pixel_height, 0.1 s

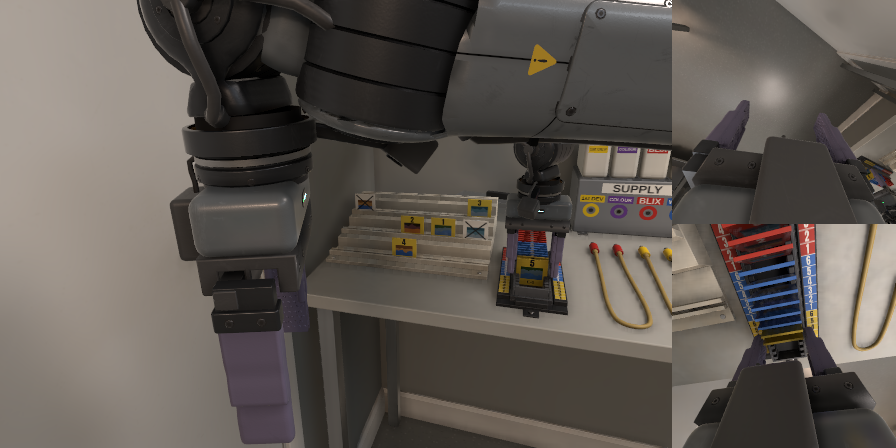R 316 345 690, 0 100 0, 93 0 -38, 56. L -48 176 240, 0 100 0, 2 0 100, 94. Base. Camera 397, -2 34 94, 100 6 0

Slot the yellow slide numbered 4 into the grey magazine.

R532261060500500500508
